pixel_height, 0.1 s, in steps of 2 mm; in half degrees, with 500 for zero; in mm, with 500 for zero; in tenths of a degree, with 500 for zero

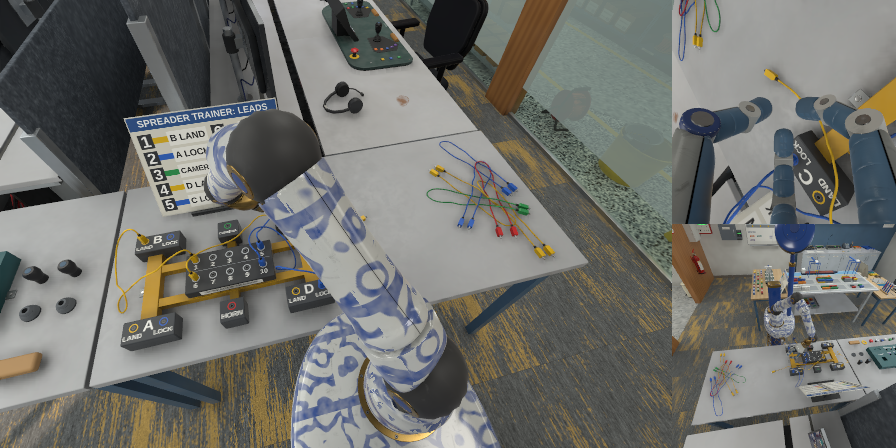R -55 624 472, 66 71 25, -66 71 -25, 24, tips 0 -20 147, 18 10 146, -17 10 146. Base. Camera 1584, 0 81 58, 100 0 0

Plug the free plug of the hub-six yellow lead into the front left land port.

R328206477500494500499t500500500i501500500m499500500 B500500500
